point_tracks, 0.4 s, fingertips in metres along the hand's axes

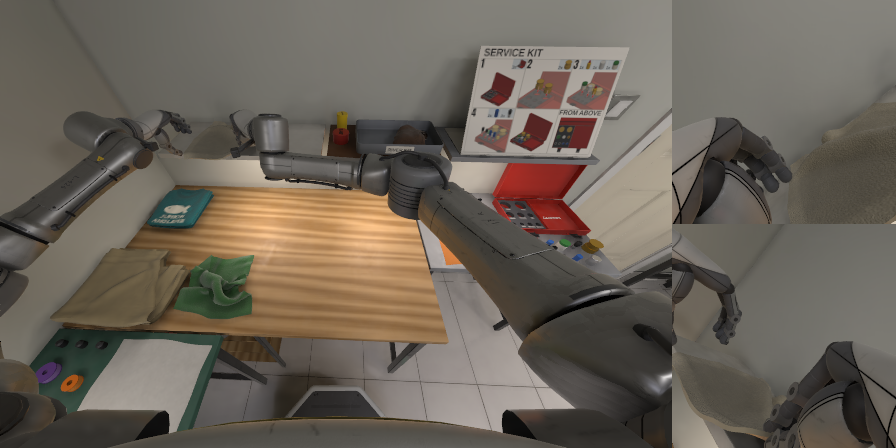R -285 -252 690, -35 20 91, -50 -87 0, 0, tips 17 42 135, 25 55 136, 11 61 137, -11 52 132. L -486 -263 708, 3 17 98, -12 98 -17, 60, tips 12 -13 134, 25 -89 135, 6 -88 135, -11 -89 131. Base. Head 0 48. Camera 737, 0 -66 -75
0: (241.4, 116.4, 0.581)
1: (244.2, 144.0, 0.690)
2: (241.0, 138.4, 0.690)
3 thumb: (0.017, 0.042, 0.135)
4 index: (0.025, 0.055, 0.136)
5 middle: (0.011, 0.061, 0.137)
6 ring: (-0.011, 0.052, 0.132)
10: (149.1, 115.3, 0.590)
11: (178.3, 151.5, 0.701)
12: (184.3, 128.4, 0.715)
13 thumb: (0.012, -0.013, 0.134)
14 index: (0.025, -0.089, 0.135)
15 middle: (0.006, -0.088, 0.135)
16 ring: (-0.011, -0.089, 0.131)
base: (0.000, 0.000, 0.000)
head: (-0.002, 0.839)

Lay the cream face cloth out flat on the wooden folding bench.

0: (241.3, 116.4, 0.581)
1: (244.2, 144.0, 0.690)
2: (241.0, 138.4, 0.690)
3 thumb: (0.024, 0.088, 0.108)
4 index: (0.018, 0.028, 0.121)
5 middle: (0.006, 0.043, 0.128)
6 ring: (-0.011, 0.052, 0.131)
10: (151.8, 131.1, 0.605)
11: (182.6, 160.9, 0.722)
12: (186.4, 136.9, 0.727)
13 thumb: (0.012, -0.012, 0.133)
14 index: (0.024, -0.089, 0.135)
15 middle: (0.007, -0.088, 0.136)
16 ring: (-0.011, -0.089, 0.132)
